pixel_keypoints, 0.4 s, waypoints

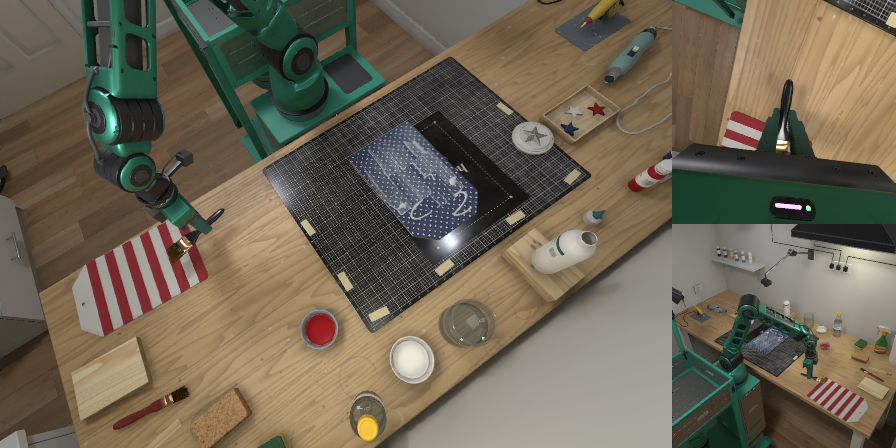R -330 4 804, 10 37 93, 71 62 -32, 17. Camera 775, -9 -37 -92

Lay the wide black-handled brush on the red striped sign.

R283512484316531485321544487
